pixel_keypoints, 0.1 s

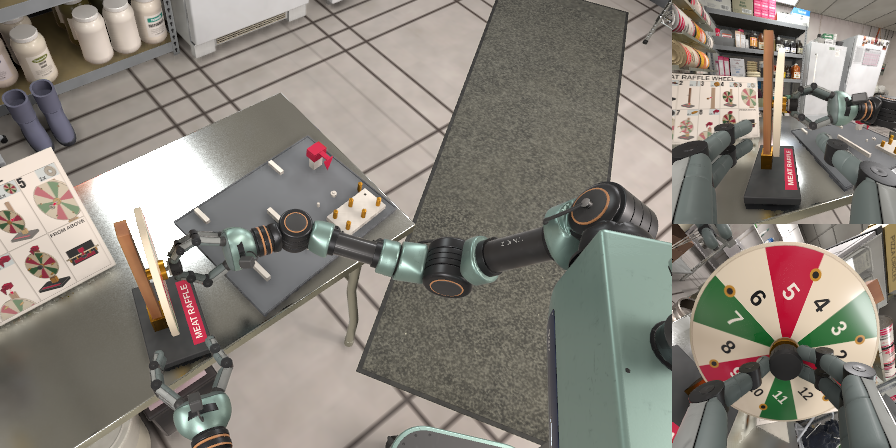R -298 79 1042, -92 28 -29, -12 -88 -46, 25, tips 0 -21 144, 12 21 146, -12 21 146. L -257 221 939, -39 -75 54, 92 -28 28, 69, tips 0 44 146, 12 -42 147, -12 -42 147. Base. Camera 1127, 8 -58 -81

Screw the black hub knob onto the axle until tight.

R404532497346572489342549509t500529486i500477491m500477491 L369788500378676501324705499t500500500i500500500m500500500 B500500500
